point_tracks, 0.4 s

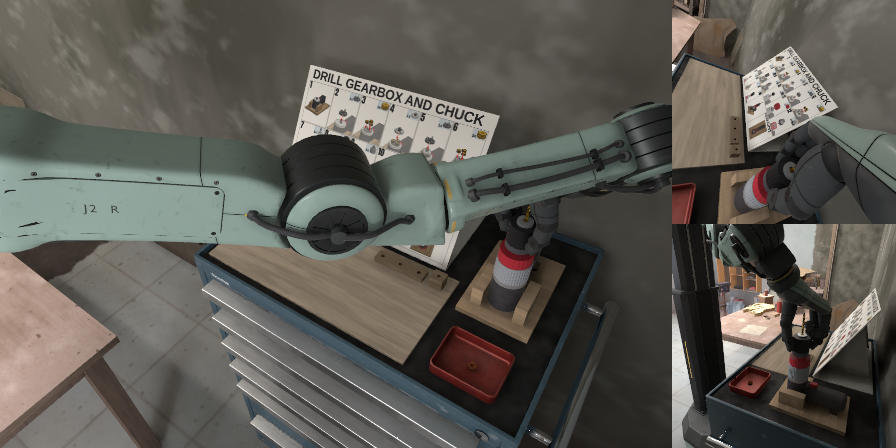R 288 12 754, 5 74 67, -26 -64 72, 38, tips 20 27 149, 31 83 150, 8 83 150, -13 49 79. Base. Camera 711, -5 -74 -67
0: (539.1, 167.2, 0.673)
1: (531.8, 243.0, 0.733)
2: (511.6, 218.8, 0.775)
3: (0.020, 0.027, 0.149)
4: (0.031, 0.083, 0.150)
5: (0.008, 0.083, 0.150)
6: (-0.013, 0.049, 0.079)
base: (0.000, 0.000, 0.000)

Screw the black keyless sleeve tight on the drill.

0: (539.3, 167.4, 0.673)
1: (527.9, 239.1, 0.740)
2: (515.5, 222.6, 0.768)
3: (0.023, 0.061, 0.138)
4: (0.029, 0.067, 0.145)
5: (0.007, 0.069, 0.144)
6: (-0.013, 0.049, 0.075)
